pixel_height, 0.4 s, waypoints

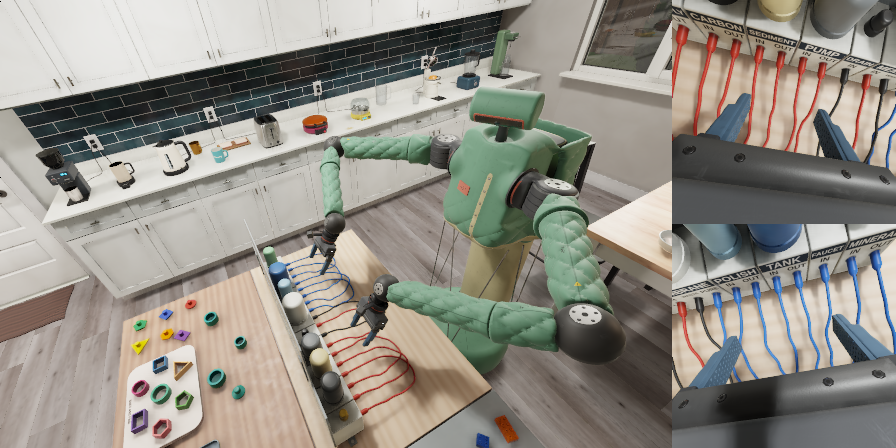R -184 962 938, -47 85 -23, -44 0 90, 110. L -17 965 590, -48 85 -22, -44 -2 90, 77. Base. Camera 1120, -7 62 78, 99 10 0

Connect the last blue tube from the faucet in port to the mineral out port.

R316263157 L362335157498500499533 B500500500
